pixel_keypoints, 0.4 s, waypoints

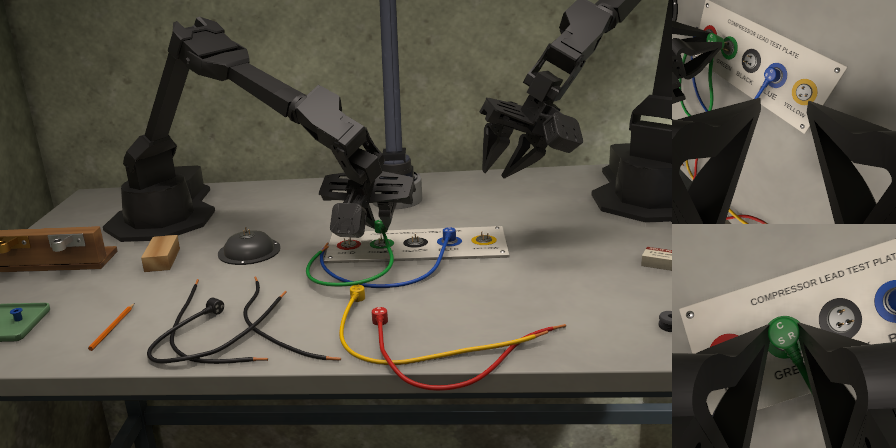R 74 1 1246, 26 62 74, 93 5 -37, 21. L 259 -87 1185, -38 79 48, 90 19 40, 36. Camera 511, -9 -93 -37

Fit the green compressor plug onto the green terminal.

R525434502533504500551506503 L698321500673423500645412500
